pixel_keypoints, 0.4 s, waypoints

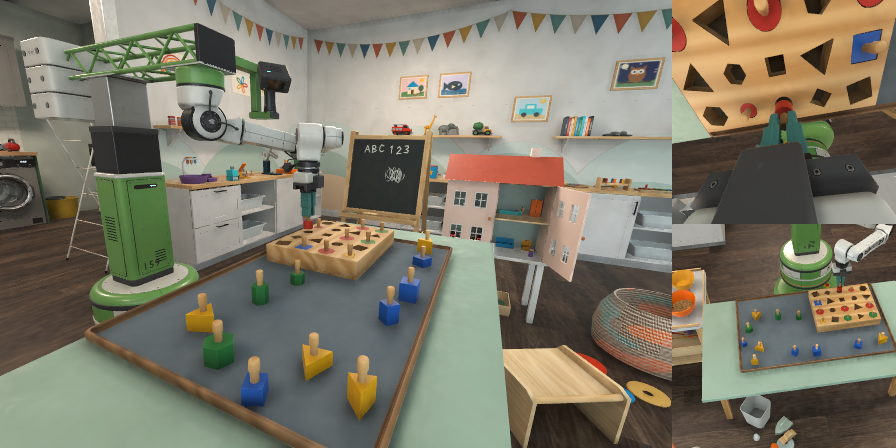R -86 -37 927, -3 97 24, -43 20 -88, 12. Base. Camera 1050, 3 -97 -24

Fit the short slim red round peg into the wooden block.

R472424500473482495470483506
